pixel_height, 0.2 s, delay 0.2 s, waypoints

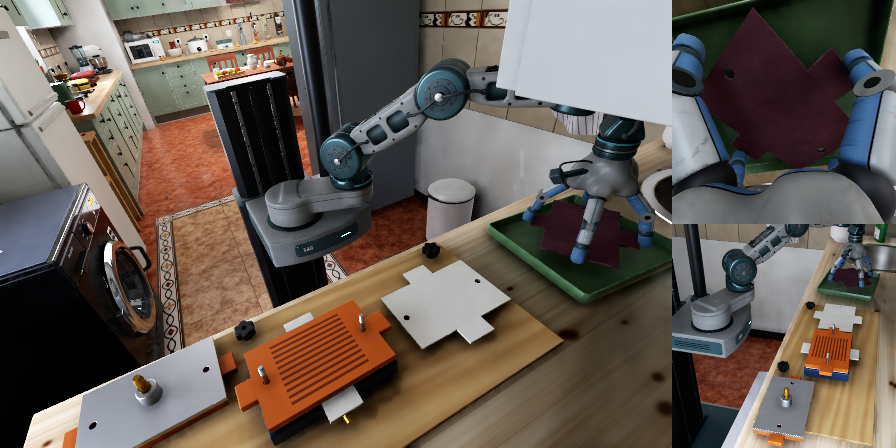R 450 434 523, 0 100 0, 58 0 82, 160, tips 0 -112 145, 96 0 154, 0 112 145, -96 0 154. Base. Camera 484, -7 58 82, 99 11 0

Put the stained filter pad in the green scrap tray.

R580235025500501500500t500500500i485500505m500500500r514500505 B500500500
